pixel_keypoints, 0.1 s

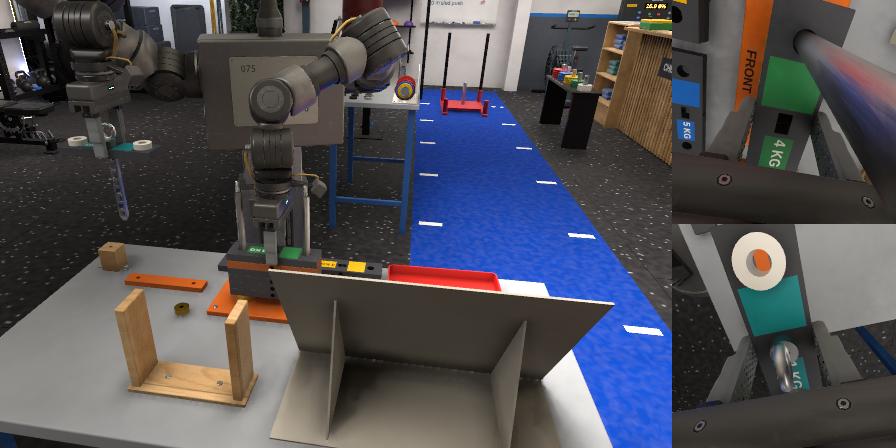R -418 -144 884, -1 90 44, -16 43 -89, 50. L -118 54 940, -2 91 41, -16 40 -90, 50. Base. Camera 591, 1 -90 -44

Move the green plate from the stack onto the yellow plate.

R262279499285373494266386504 L438454501435550505444530496 B500500500
